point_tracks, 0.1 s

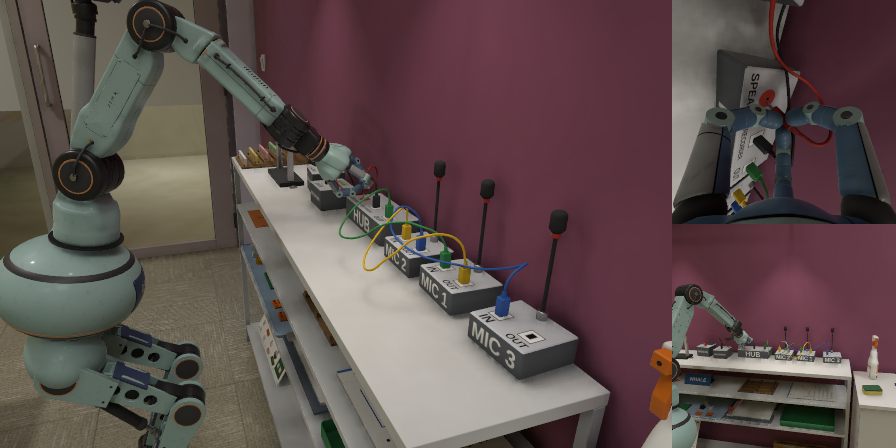R 72 -94 1199, 71 50 50, 67 -70 -25, 8, tips 0 -10 131, 11 5 133, -11 5 132. Base. Camera 424, 0 -94 -35
0: (329.4, 158.5, 1.139)
1: (359.9, 189.5, 1.202)
2: (367.4, 181.6, 1.195)
3: (0.000, -0.010, 0.131)
4: (0.011, 0.005, 0.133)
5: (-0.011, 0.005, 0.132)
base: (0.000, 0.000, 0.000)

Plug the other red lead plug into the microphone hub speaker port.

0: (330.8, 156.7, 1.151)
1: (363.0, 188.1, 1.204)
2: (368.2, 182.1, 1.201)
3: (0.000, -0.011, 0.131)
4: (0.006, 0.005, 0.130)
5: (-0.007, 0.004, 0.129)
